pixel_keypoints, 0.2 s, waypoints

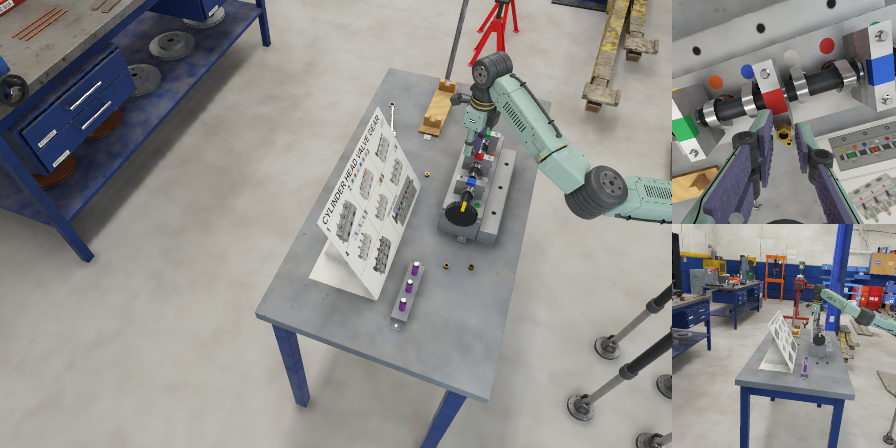R 370 -211 1308, 3 60 80, -63 63 -45, 21. Base. Camera 1107, -3 -60 -80

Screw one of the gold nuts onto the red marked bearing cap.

R641331498630375501634391496 B500500500
